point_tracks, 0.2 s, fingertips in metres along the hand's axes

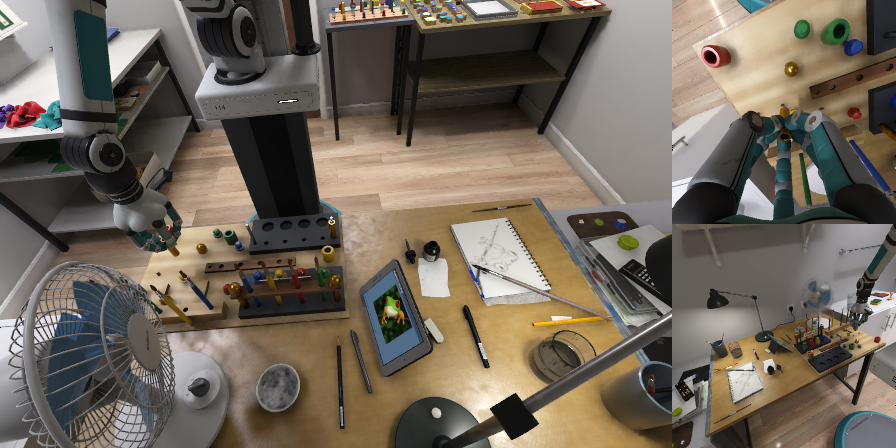R -396 39 723, 7 65 76, 31 71 -64, 9, tips 0 -11 146, 12 -3 146, 8 11 146, -8 11 147, -11 -5 146. Base. Camera 668, -7 -65 -76
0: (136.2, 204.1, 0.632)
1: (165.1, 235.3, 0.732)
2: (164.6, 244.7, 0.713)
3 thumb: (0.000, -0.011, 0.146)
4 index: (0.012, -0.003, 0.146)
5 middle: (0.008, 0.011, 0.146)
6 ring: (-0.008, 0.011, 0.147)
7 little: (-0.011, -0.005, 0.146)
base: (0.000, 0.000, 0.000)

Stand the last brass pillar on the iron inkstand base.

0: (139.9, 186.1, 0.606)
1: (168.9, 222.5, 0.703)
2: (169.5, 228.6, 0.691)
3 thumb: (0.000, 0.004, 0.137)
4 index: (-0.008, 0.002, 0.132)
5 middle: (-0.006, -0.007, 0.131)
6 ring: (0.006, -0.008, 0.132)
7 little: (0.010, 0.004, 0.131)
